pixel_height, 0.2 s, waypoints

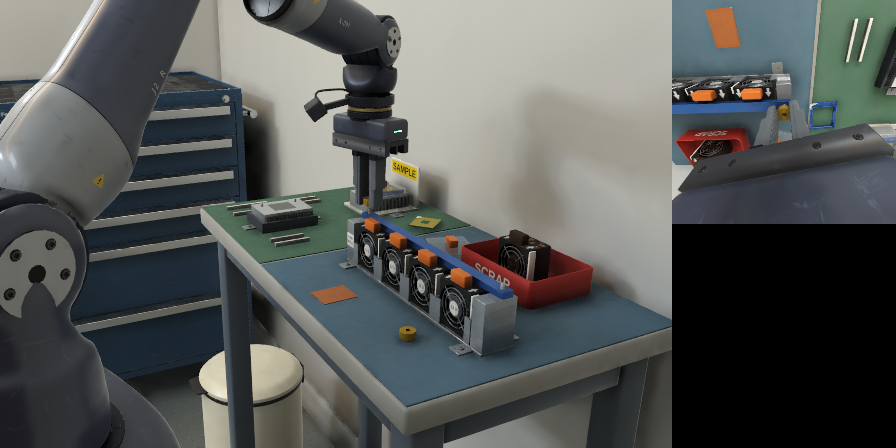R 48 284 955, 0 100 -1, -66 1 76, 18. Base. Camera 382, 0 32 95, 100 0 0

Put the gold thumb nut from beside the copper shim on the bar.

R368201091500500500492 B500500500
